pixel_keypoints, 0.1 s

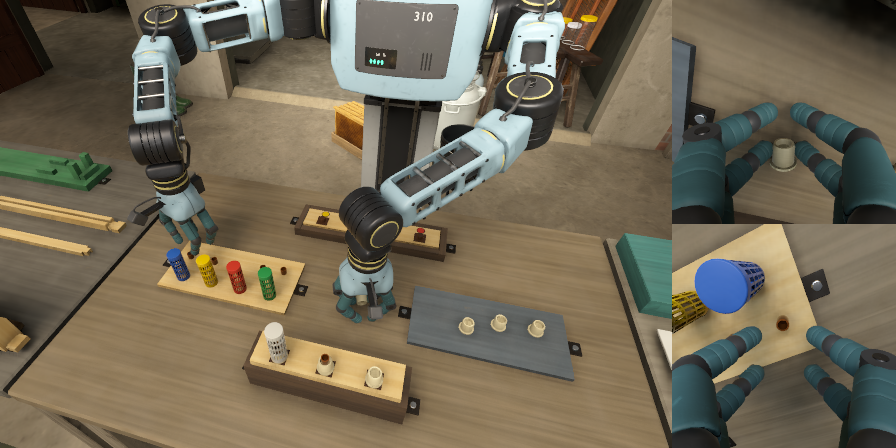R -286 29 767, 1 72 69, -80 -41 44, 34, tips 19 -25 131, 19 25 131, -19 25 131, -19 -25 131. L 48 147 675, 1 70 72, -100 7 -6, 9, tips 19 12 130, 19 -13 130, -19 -17 131, -19 17 131. Base. Camera 598, -1 -72 -69

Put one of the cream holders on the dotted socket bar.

R340450500t500500500i500500500m500500500r500500500 L529557495516622495535619496t500500500i500499500m500503499r500497499 B500500500
